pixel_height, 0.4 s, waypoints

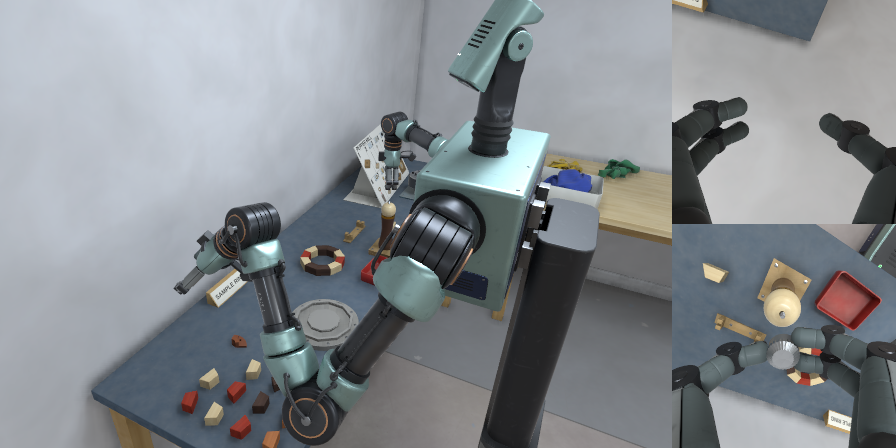R 202 751 1562, -1 100 0, 5 0 -100, 17, tips 0 -20 130, 12 14 131, -12 14 130. L -277 571 782, -62 69 36, -35 17 -92, 61, tips 0 39 138, 12 -38 139, -12 -38 139. Base. Camera 1028, 1 50 86, 100 -2 0

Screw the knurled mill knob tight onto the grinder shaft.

R388188267500500499486t500503499i500498499m500497499 L189272455500500500501t500499499i500500500m500500500 B500500500
